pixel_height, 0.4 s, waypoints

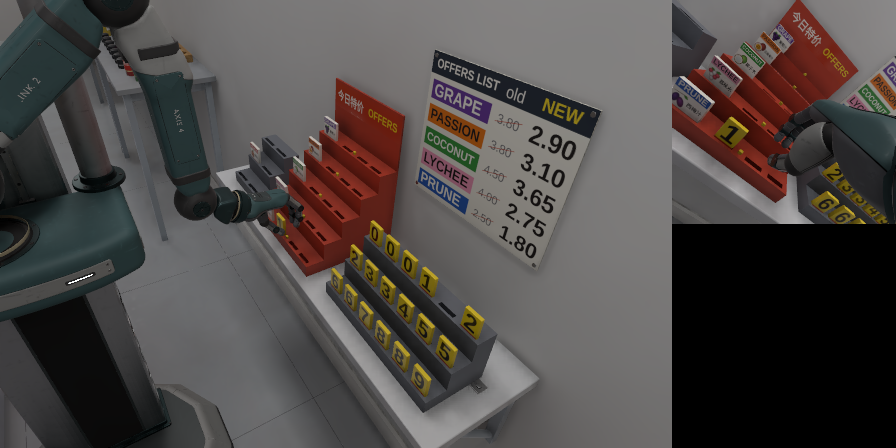R -96 590 788, 35 91 23, 77 -42 48, 21, tips 15 29 124, 24 65 125, 6 65 126. Base. Camera 688, 1 60 80, 100 -2 0

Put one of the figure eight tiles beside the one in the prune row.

R289226100500502500501t500500500i500500500m500501500 B500500500
